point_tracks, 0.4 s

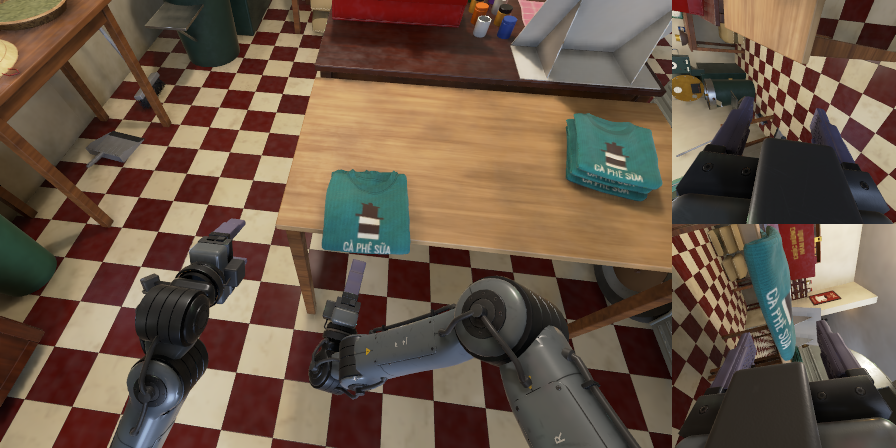R 47 107 707, 27 -86 42, -1 -44 -90, 75. L -187 37 603, 10 -38 92, -7 92 39, 70. Base. Head 8 58. Camera 1436, 0 -53 -85
0: (341.9, 325.6, 0.656)
1: (355.1, 277.5, 0.750)
2: (357.4, 264.4, 0.665)
10: (205.7, 277.0, 0.493)
11: (237.0, 263.4, 0.621)
12: (234.7, 220.7, 0.585)
base: (0.000, 0.000, 0.000)
head: (0.139, 1.011)

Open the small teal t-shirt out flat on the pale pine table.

0: (345.1, 313.9, 0.668)
1: (357.7, 267.7, 0.761)
2: (360.3, 254.0, 0.675)
10: (205.7, 276.9, 0.493)
11: (237.1, 263.3, 0.621)
12: (234.8, 220.6, 0.585)
head: (0.137, 1.011)
